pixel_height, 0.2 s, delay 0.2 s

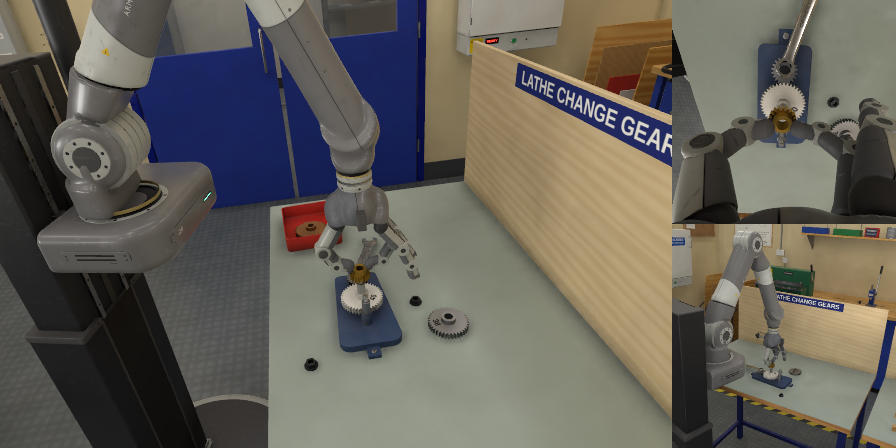R 3 514 696, 0 100 0, 99 0 11, 19, tips 0 -24 159, 30 105 172, 0 18 160, -30 95 176. Base. Camera 619, -4 51 86, 100 9 0

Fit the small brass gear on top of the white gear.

R360270095500500500485t500507496i500500500m500490495r500500500
